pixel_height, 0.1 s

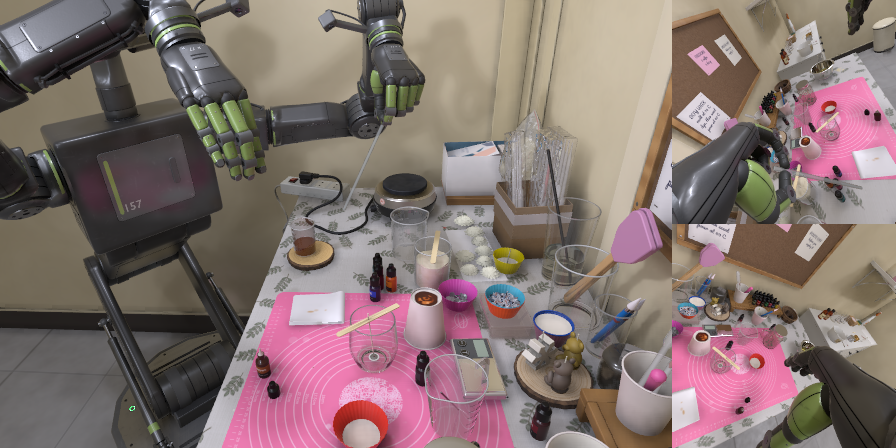R -148 199 553, 0 100 0, 63 0 -78, 96, tips 15 -12 123, 21 106 124, 4 106 125, -13 107 122, -28 104 102. L 72 245 767, -10 99 -14, -32 10 94, 0, tips 18 -36 106, 22 -52 108, 7 -45 63, -10 -43 56, -22 -42 51. Camera 550, -3 49 87, 100 7 0

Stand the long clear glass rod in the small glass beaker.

R232153350500500500500 L363127301502514503501t501493497i499507495m500500500r500500500l500500500
